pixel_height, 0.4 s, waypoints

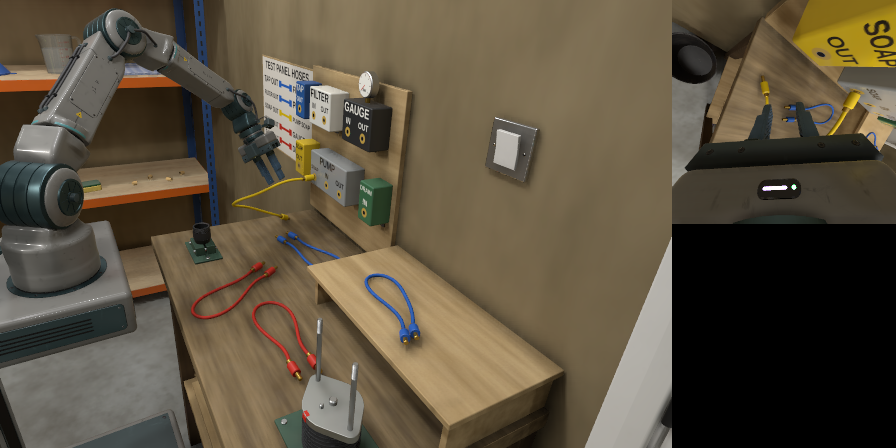R -155 441 1218, 48 86 -18, 77 -51 -39, 33. Camera 582, 2 43 90, 100 -5 0

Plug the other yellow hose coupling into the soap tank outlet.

R269195075465478500500
